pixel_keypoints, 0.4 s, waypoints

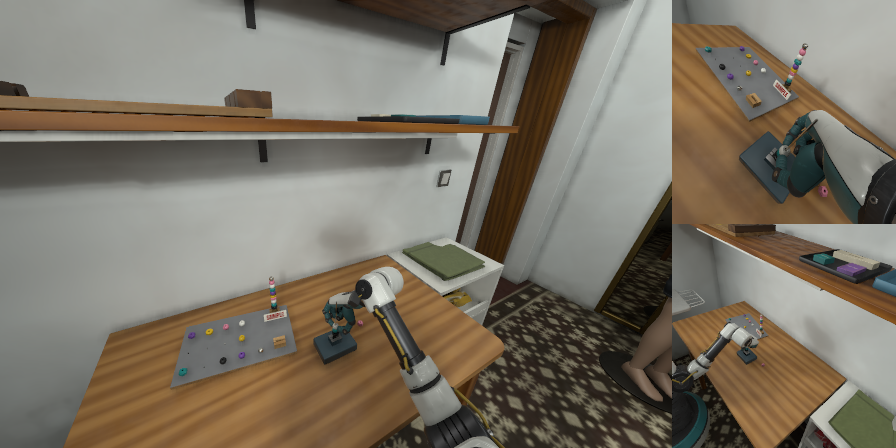R -2 305 680, -20 96 21, -75 -28 59, 5, tips 18 32 107, 18 61 108, 7 44 67, -10 41 60, -21 40 54. Base. Camera 628, 3 -92 -40

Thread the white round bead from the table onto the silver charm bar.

R507599499504659494494649505t499493500i499509499m500500503r500499502l500499501 B500500500
